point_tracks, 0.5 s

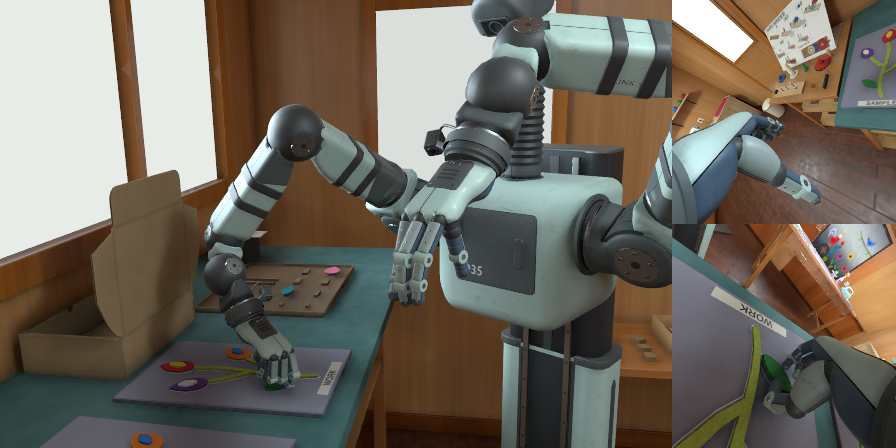R -94 264 1010, 5 98 20, 74 10 -66, 11, tips 14 22 91, 14 55 92, 5 37 57, -8 35 51. L 94 54 609, 3 98 21, 72 -17 67, 81, tips 13 10 103, 18 -89 104, 3 -89 105, -11 -90 102. Base. Camera 475, -3 -98 -21
0: (271.9, 315.3, 0.987)
1: (270.2, 383.1, 1.021)
2: (283.3, 388.3, 1.000)
3: (0.014, 0.022, 0.091)
4: (0.014, 0.055, 0.092)
5: (0.005, 0.037, 0.057)
6: (-0.008, 0.035, 0.051)
10: (431.4, 155.2, 0.584)
11: (461.7, 267.1, 0.642)
12: (397.8, 290.7, 0.575)
13: (0.013, 0.010, 0.103)
14: (0.018, -0.089, 0.104)
15: (0.003, -0.089, 0.105)
16: (-0.011, -0.090, 0.102)
base: (0.000, 0.000, 0.000)

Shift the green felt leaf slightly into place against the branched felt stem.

0: (271.5, 313.3, 0.987)
1: (269.3, 381.0, 1.021)
2: (283.5, 386.6, 0.999)
3: (0.014, 0.020, 0.091)
4: (0.014, 0.056, 0.092)
6: (-0.008, 0.034, 0.051)
10: (431.4, 155.3, 0.583)
11: (461.6, 267.3, 0.642)
12: (397.7, 290.8, 0.575)
base: (0.000, 0.000, 0.001)
